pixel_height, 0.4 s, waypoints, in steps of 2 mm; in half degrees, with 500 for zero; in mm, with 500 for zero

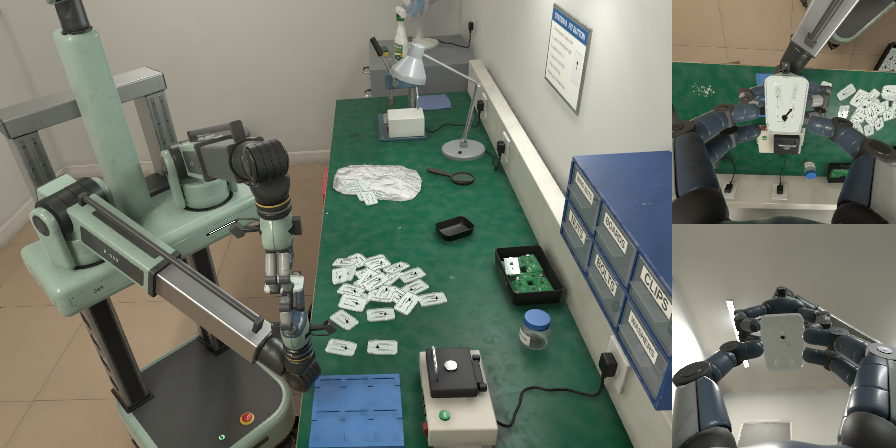R -148 641 797, 0 -100 0, 4 0 100, 38, tips 0 -29 130, 12 26 130, -12 26 131. L -146 627 795, 0 100 0, 5 0 100, 47, tips 0 33 130, 12 -31 131, -12 -31 131. Camera 1738, -5 54 84, 100 9 0

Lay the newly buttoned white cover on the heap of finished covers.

R286283549500500500485t500512495i500491496m500491497 L286283549500500500499t500499500i500500500m500500500
